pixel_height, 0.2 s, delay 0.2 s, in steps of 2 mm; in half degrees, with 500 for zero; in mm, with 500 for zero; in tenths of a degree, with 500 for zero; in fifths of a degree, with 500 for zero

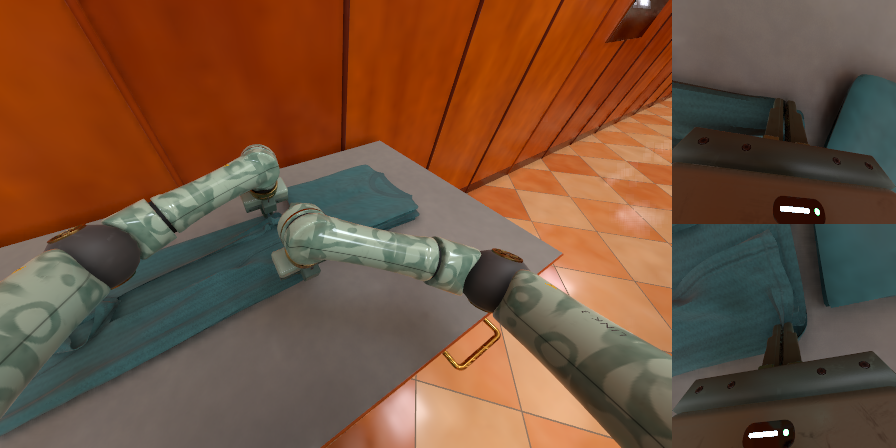R -82 442 297, -19 93 33, 87 0 49, 2. L -202 441 489, -19 92 33, 87 0 50, 5. Base. Head 0 45. Camera 1219, 0 71 71, 100 0 0

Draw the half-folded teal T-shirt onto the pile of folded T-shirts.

R300267387500500500498 L267212388500500500502 B500500500
